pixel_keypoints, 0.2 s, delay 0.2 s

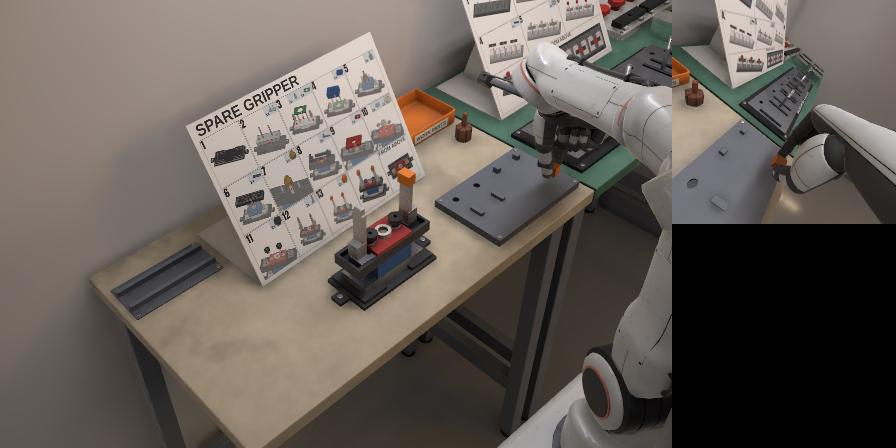R 404 -113 1399, 4 74 67, 67 -52 53, 3, tips 21 49 176, 23 83 178, 9 64 89, -14 59 80, -31 59 72. Base. Camera 942, -4 -74 -67

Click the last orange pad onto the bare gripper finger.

R727311489713397491719391489t501513496i502487496m500500500r499502499l500501500 B500500500
